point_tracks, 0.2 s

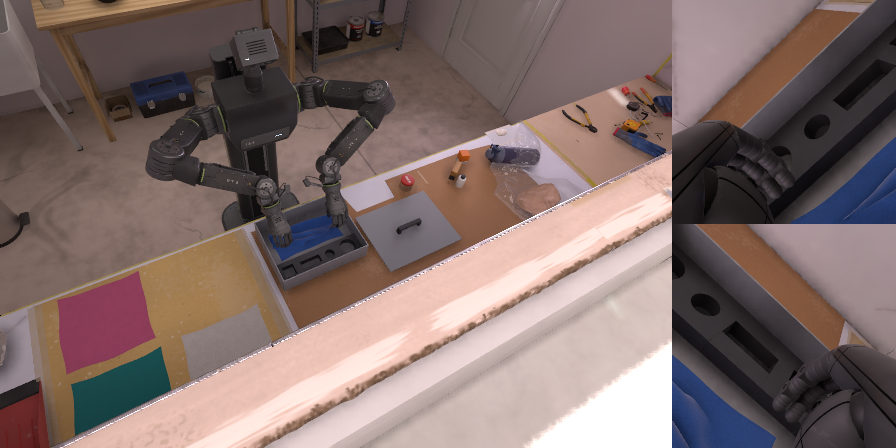R -175 45 1364, -4 55 84, 51 73 -45, 34, tips 13 16 104, 17 62 105, 3 63 105, -11 63 102, -23 64 92. L -16 -14 1417, -10 57 82, -42 -77 49, 35, tips 13 -16 104, 17 -63 105, 3 -63 105, -11 -63 102, -23 -64 91. Base. Camera 1248, 7 -56 -83
0: (281.1, 216.6, 1.264)
1: (280.2, 230.4, 1.376)
2: (287.2, 242.2, 1.352)
3: (0.013, 0.016, 0.104)
4: (0.017, 0.062, 0.105)
5: (0.003, 0.063, 0.105)
6: (-0.011, 0.063, 0.102)
7: (-0.023, 0.064, 0.092)
10: (333.9, 198.0, 1.319)
11: (327.5, 213.2, 1.430)
12: (333.8, 225.0, 1.403)
13: (0.013, -0.016, 0.104)
14: (0.017, -0.063, 0.105)
15: (0.003, -0.063, 0.105)
16: (-0.011, -0.063, 0.102)
17: (-0.023, -0.064, 0.091)
base: (0.000, 0.000, 0.000)

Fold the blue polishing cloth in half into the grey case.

0: (281.0, 214.9, 1.256)
1: (280.1, 228.9, 1.369)
2: (287.1, 240.8, 1.344)
6: (-0.011, 0.063, 0.103)
10: (334.1, 196.5, 1.312)
11: (327.5, 211.9, 1.423)
12: (334.0, 223.7, 1.396)
13: (0.012, -0.016, 0.104)
16: (-0.010, -0.062, 0.103)
17: (-0.024, -0.064, 0.092)
